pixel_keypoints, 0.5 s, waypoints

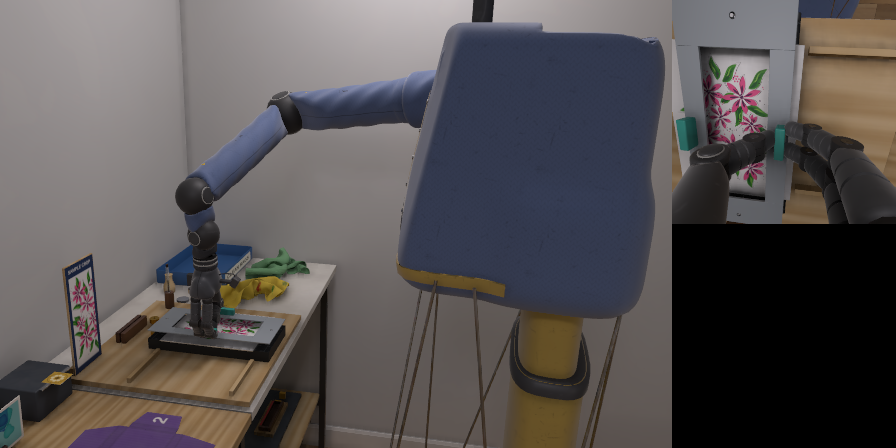R -325 271 1539, -2 94 35, -19 34 -92, 8, tips 0 -21 176, 15 9 176, -15 9 177. Base. Camera 778, 2 -96 -27

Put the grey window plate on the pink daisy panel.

R371599503375658500372665505t500528487i500481490m500481490 B500500500
